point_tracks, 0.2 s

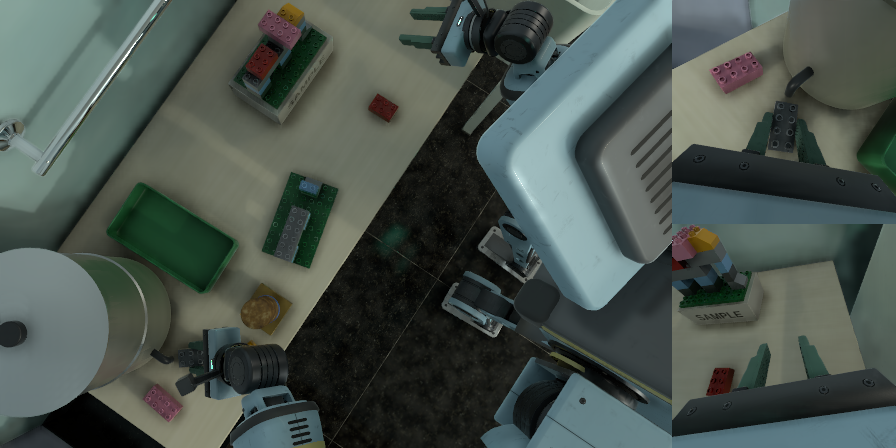R 137 -352 969, -74 -27 62, 40 -91 8, 41. L -251 241 978, -64 11 76, -6 -99 9, 32. Base. Camera 1014, -1 -9 -100
0: (471.6, 29.4, 0.894)
1: (405.0, 41.2, 0.966)
2: (418.2, 11.2, 0.971)
10: (228.5, 362.2, 0.887)
11: (195.2, 341.6, 0.980)
12: (196.2, 371.2, 0.976)
base: (0.000, 0.000, 0.000)

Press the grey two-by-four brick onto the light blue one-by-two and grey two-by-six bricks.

10: (228.5, 362.2, 0.887)
11: (195.5, 350.7, 0.979)
12: (195.9, 362.0, 0.977)
